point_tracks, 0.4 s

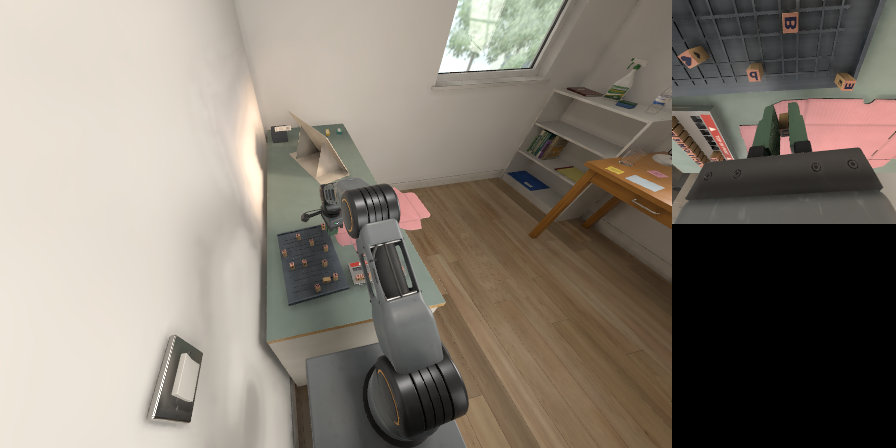R -17 25 899, 0 69 73, -41 -66 63, 14. Base. Head -11 46. Camera 746, 0 -70 -72
0: (330.6, 207.1, 0.812)
1: (332.6, 232.1, 0.888)
2: (329.2, 226.3, 0.909)
base: (0.000, 0.000, 0.000)
head: (-0.201, 0.800)

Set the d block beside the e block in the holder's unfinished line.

0: (356.9, 221.3, 0.766)
1: (356.0, 246.2, 0.843)
2: (353.4, 240.7, 0.862)
head: (-0.202, 0.798)
